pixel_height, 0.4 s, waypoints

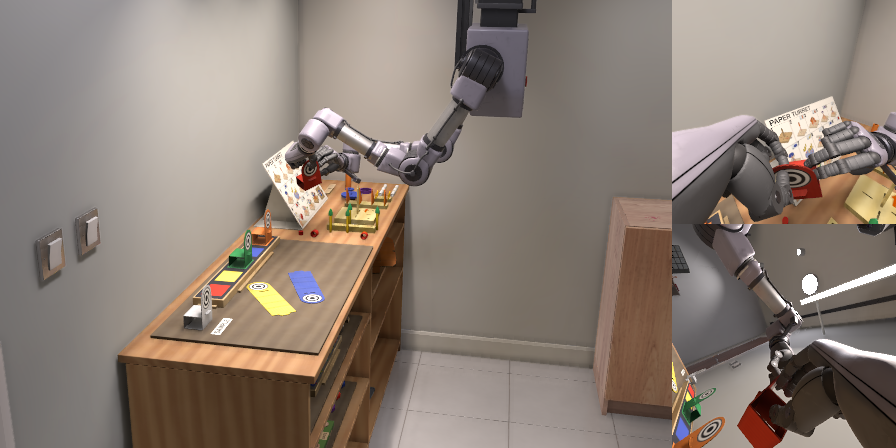R -63 635 2542, -69 32 -65, 10 -85 -52, 21, tips 15 30 124, 22 69 125, 5 63 125, -11 40 66, -27 38 59. L -87 607 2493, 28 80 53, 80 11 -59, 0, tips 15 -39 108, 21 -50 110, 5 -45 63, -12 -43 55, -28 -40 50. Base. Camera 853, 0 31 95, 100 0 0

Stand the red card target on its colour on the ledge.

R320167225500500500479t502525491i499490498m500488495r500500498l500500498 L307165246500500500501t505481489i499517486m500500501r500500500l500500500 B500500500
